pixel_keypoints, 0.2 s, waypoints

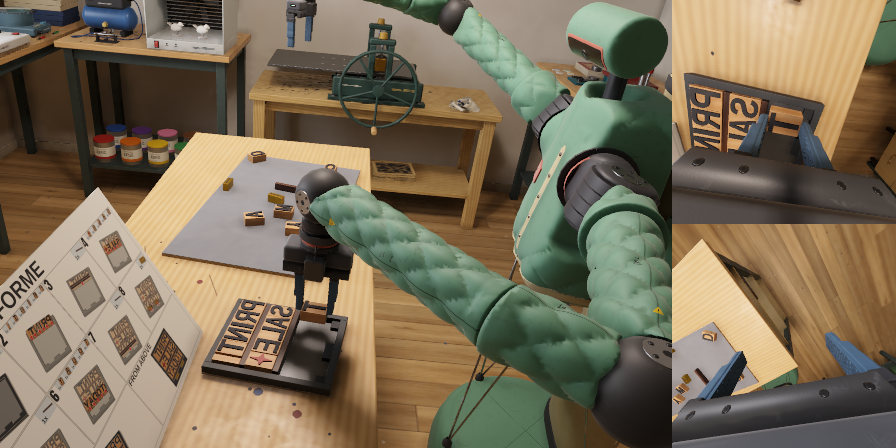R -112 -571 1754, -8 87 48, 39 -42 82, 110. L -36 139 982, -8 87 48, 98 15 -11, 44. Base. Camera 652, 8 -87 -48

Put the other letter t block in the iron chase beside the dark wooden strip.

R465164500 L482539507494630507462622506 B500500500
